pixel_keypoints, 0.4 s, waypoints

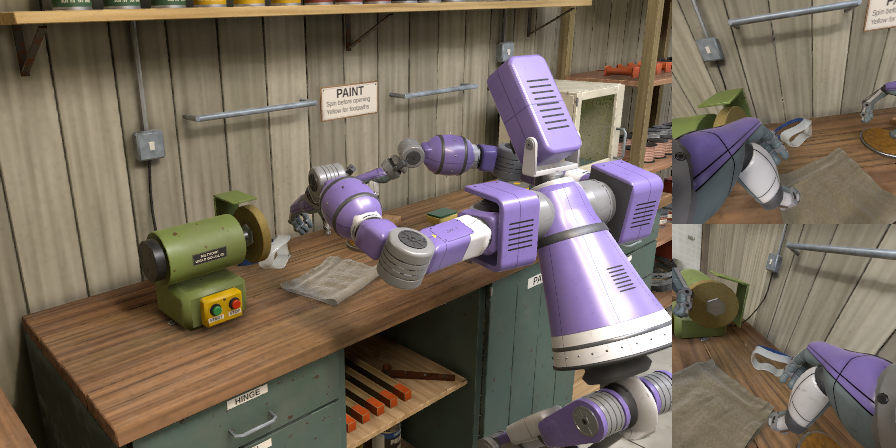R 61 -39 1829, -24 96 13, -93 -27 25, 44, tips 15 17 124, 21 76 125, 4 76 125, -12 77 122. L -47 9 1606, 24 72 65, 80 23 -56, 43, tips 15 -18 124, 21 -76 125, 4 -76 125, -13 -77 122. Camera 1582, -3 -95 -31

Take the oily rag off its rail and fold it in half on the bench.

R531418500532484499509473501t500500500i500500500m500500500 L459416470463487467447469468t500500500m500500500r500500500
